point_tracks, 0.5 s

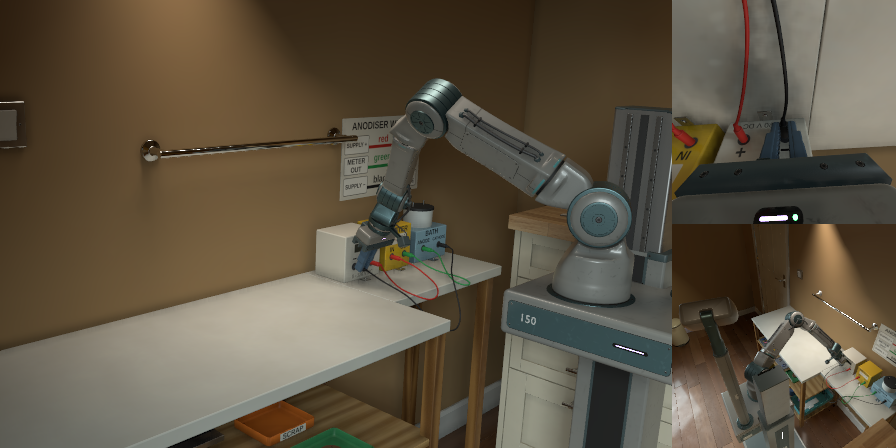R 68 108 1922, -33 80 50, -69 15 -71, 11. Base. Camera 1341, 3 -97 -22
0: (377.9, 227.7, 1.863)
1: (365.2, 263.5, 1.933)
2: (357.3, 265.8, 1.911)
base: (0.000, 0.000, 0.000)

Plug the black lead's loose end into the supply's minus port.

0: (372.8, 226.7, 1.873)
1: (358.9, 262.5, 1.940)
2: (353.7, 264.0, 1.926)
